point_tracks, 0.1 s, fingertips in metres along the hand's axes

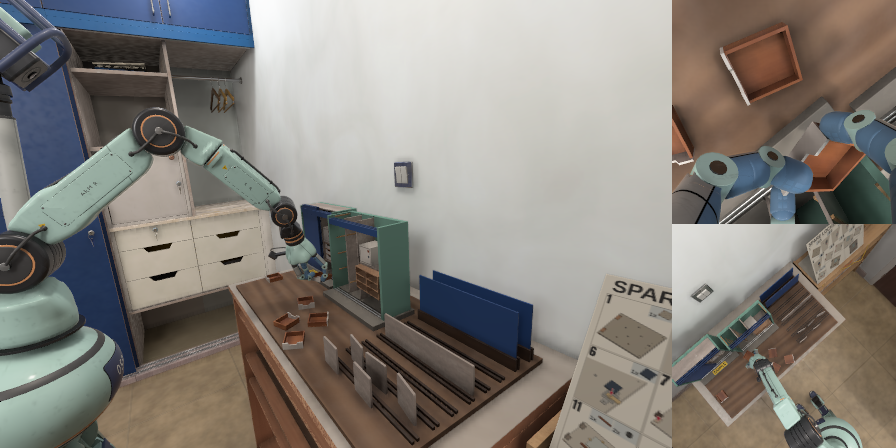R -78 176 980, 28 84 46, 56 -53 64, 38, tips 0 10 129, 32 17 148, -31 17 148. Base. Camera 476, -8 -97 -21
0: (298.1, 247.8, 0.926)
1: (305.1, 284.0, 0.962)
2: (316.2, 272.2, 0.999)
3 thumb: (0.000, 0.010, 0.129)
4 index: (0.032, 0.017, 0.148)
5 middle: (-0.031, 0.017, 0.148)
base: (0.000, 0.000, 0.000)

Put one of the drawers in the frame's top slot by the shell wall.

0: (302.1, 247.1, 0.884)
1: (311.8, 283.6, 0.922)
2: (321.7, 274.7, 0.945)
4 index: (0.014, 0.015, 0.144)
5 middle: (-0.014, 0.015, 0.144)
